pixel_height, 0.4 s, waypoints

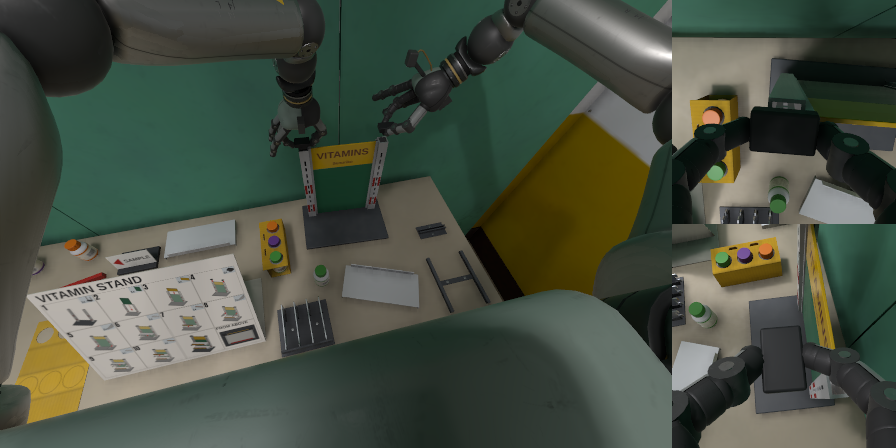R 125 381 522, -69 72 -8, -10 1 99, 18, tips 0 -20 143, 23 89 140, 0 16 146, -23 81 144. L -88 440 530, -7 97 24, 99 3 16, 34, tips 0 26 145, 23 -77 145, 0 -25 147, -23 -77 145. Base. Camera 785, 0 84 54, 100 0 0

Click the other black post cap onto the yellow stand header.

R388124404500500500485t500534481i500501500m500449459r500500500 L302144334500500500485t500480493i500500500m500528489r500500500 B500500500
